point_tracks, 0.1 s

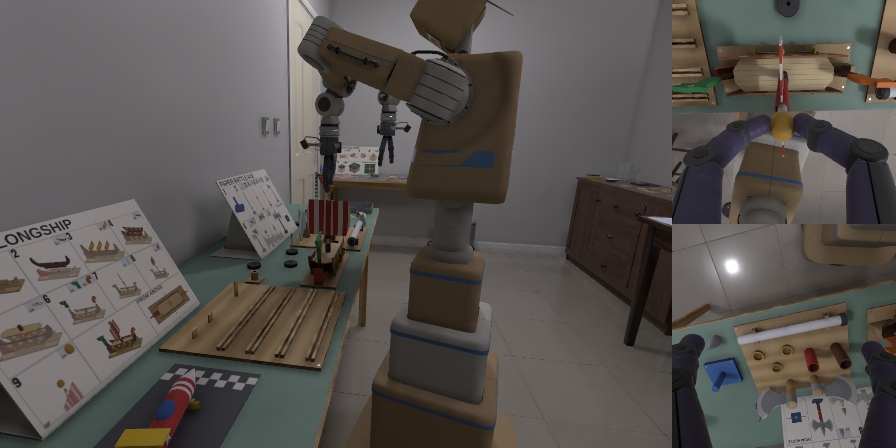R 193 -241 1391, -2 97 25, -42 22 -88, 126, tips 0 -74 146, 0 74 147. L -24 -111 1091, -3 97 25, 15 -24 96, 15, tips 0 15 145, 0 -17 146. Base. Camera 423, 2 -97 -25
0: (386.8, 128.1, 1.361)
1: (390.5, 159.1, 1.455)
2: (379.2, 161.7, 1.326)
3: (0.000, -0.074, 0.146)
4: (0.000, 0.074, 0.147)
10: (328.1, 145.5, 1.062)
11: (328.2, 185.3, 1.108)
12: (326.2, 187.0, 1.074)
13: (0.000, 0.015, 0.145)
14: (0.000, -0.017, 0.146)
base: (0.000, 0.000, 0.000)

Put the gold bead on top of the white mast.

10: (328.3, 146.3, 1.064)
11: (327.7, 186.3, 1.103)
12: (326.6, 187.3, 1.083)
13: (0.000, 0.003, 0.140)
14: (0.000, 0.001, 0.138)
